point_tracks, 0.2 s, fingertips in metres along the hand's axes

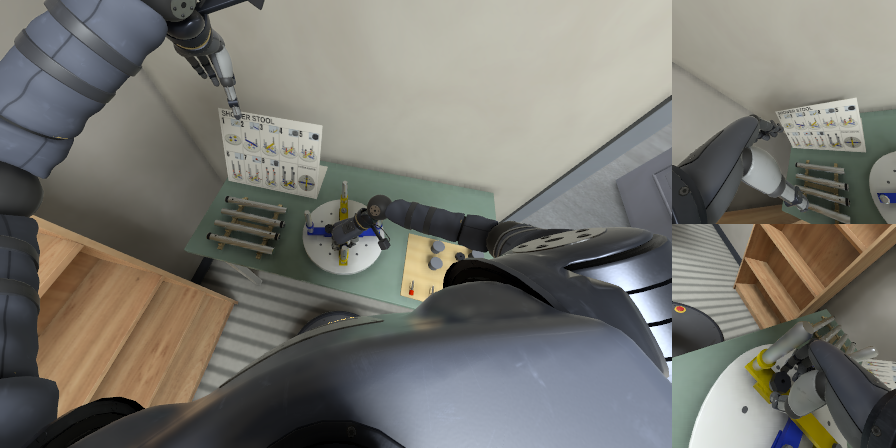R 28 80 790, 0 47 88, -97 22 -12, 18, tips 15 24 124, 15 70 125, 6 43 74, -10 40 66, -21 39 60. L -211 -263 457, 0 47 88, 34 83 -44, 96, tips 15 12 123, 21 -106 124, 4 -106 125, -13 -107 122, -28 -104 102. Base. Head -20 62. Camera 820, 0 -47 -88
0: (344.1, 230.9, 0.684)
1: (348.0, 244.5, 0.792)
2: (337.6, 247.0, 0.787)
3 thumb: (0.015, 0.024, 0.124)
4 index: (0.015, 0.070, 0.125)
5 middle: (0.006, 0.043, 0.074)
6 ring: (-0.010, 0.040, 0.066)
7 little: (-0.021, 0.039, 0.060)
10: (200.3, 19.3, 0.351)
11: (235.6, 111.4, 0.432)
12: (227.8, 78.6, 0.483)
13 thumb: (0.015, 0.012, 0.123)
14 index: (0.021, -0.106, 0.124)
15 middle: (0.004, -0.106, 0.125)
16 ring: (-0.013, -0.107, 0.122)
17 little: (-0.028, -0.104, 0.102)
base: (0.000, 0.000, 0.000)
head: (-0.348, 1.082)

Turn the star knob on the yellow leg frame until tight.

0: (344.1, 230.7, 0.683)
1: (347.8, 245.0, 0.790)
2: (337.9, 246.3, 0.788)
3 thumb: (0.015, 0.026, 0.124)
4 index: (0.015, 0.067, 0.125)
5 middle: (0.006, 0.044, 0.075)
10: (200.4, 19.3, 0.351)
11: (235.7, 111.4, 0.432)
12: (227.9, 78.6, 0.483)
head: (-0.345, 1.081)
